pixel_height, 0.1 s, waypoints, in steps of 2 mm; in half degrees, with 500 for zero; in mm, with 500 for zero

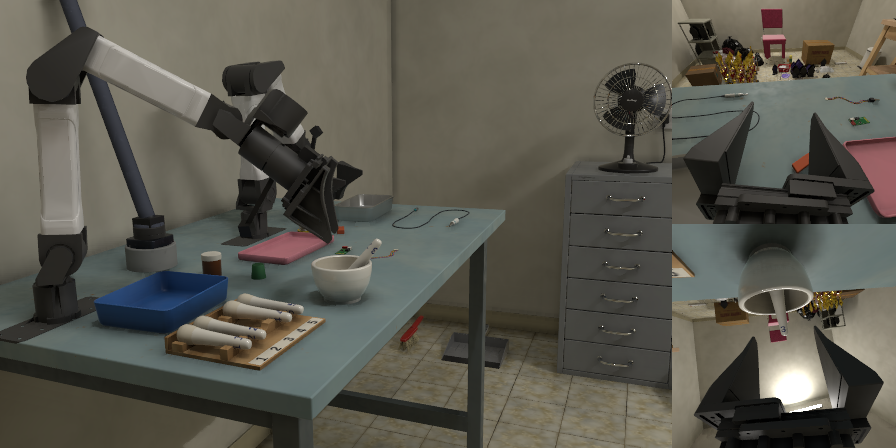R -19 236 1062, 79 61 -11, 13 2 99, 74. L 28 219 1590, 83 19 -53, -56 19 -81, 75. Camera 1150, -1 21 98, 100 3 0

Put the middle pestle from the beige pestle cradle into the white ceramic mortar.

R316218468501500505501
